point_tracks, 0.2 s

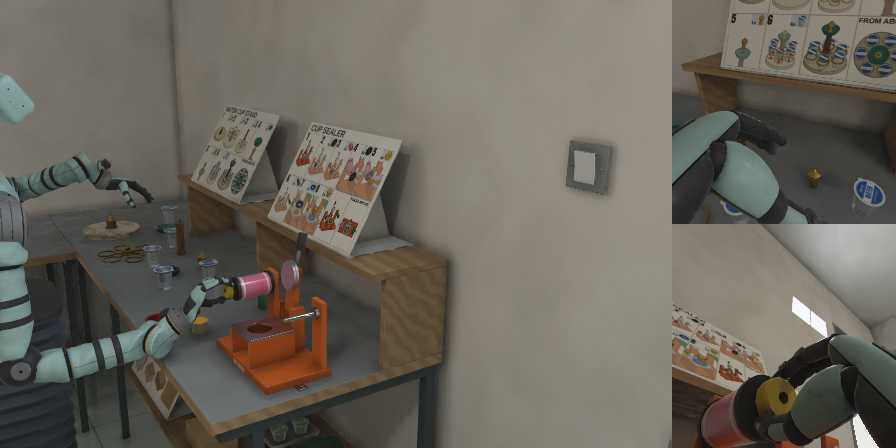R -262 159 1584, 85 -14 51, 20 -81 -55, 31, tips 12 18 105, 19 61 105, 4 62 105. L -597 -68 2016, 67 74 -2, -30 26 -92, 76, tips 13 5 104, 18 -83 106, 3 -84 105. Base. Camera 731, 0 -96 -27
0: (177.9, 299.1, 1.522)
1: (225.1, 297.0, 1.598)
2: (227.3, 281.0, 1.570)
3: (0.012, 0.018, 0.105)
4: (0.019, 0.061, 0.105)
5: (0.004, 0.062, 0.105)
10: (114.4, 171.9, 2.018)
11: (131.3, 204.3, 1.972)
12: (149.4, 197.2, 2.060)
13: (0.013, 0.005, 0.104)
14: (0.018, -0.083, 0.106)
15: (0.003, -0.084, 0.105)
base: (0.000, 0.000, 0.000)

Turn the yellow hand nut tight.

0: (177.7, 298.9, 1.524)
1: (225.0, 294.1, 1.596)
2: (227.1, 284.0, 1.574)
3: (0.013, 0.028, 0.103)
4: (0.018, 0.053, 0.104)
5: (0.004, 0.058, 0.104)
10: (114.4, 171.9, 2.018)
11: (131.3, 204.3, 1.972)
12: (149.5, 197.2, 2.061)
